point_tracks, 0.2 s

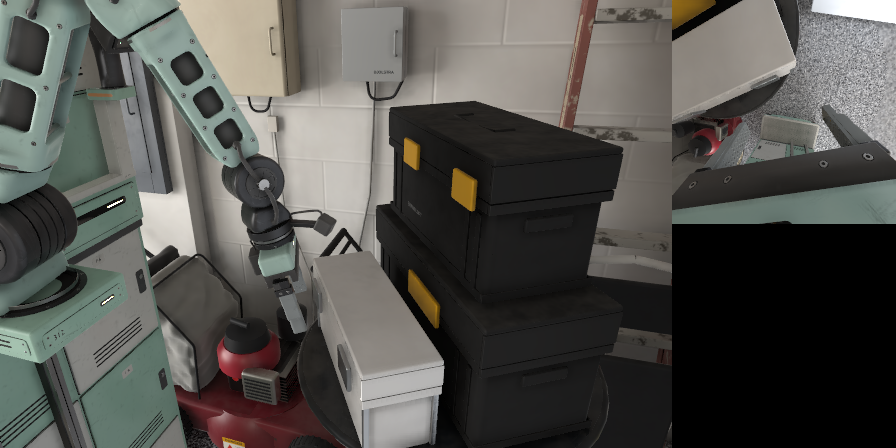R -60 129 773, 26 87 42, 6 42 -91, 101. Camera 1523, -3 -92 -40
0: (274.4, 239.3, 0.723)
1: (298.2, 282.8, 0.828)
2: (297.4, 325.6, 0.718)

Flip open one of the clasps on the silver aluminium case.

0: (286.6, 258.6, 0.763)
1: (308.9, 296.5, 0.869)
2: (315.7, 338.1, 0.760)
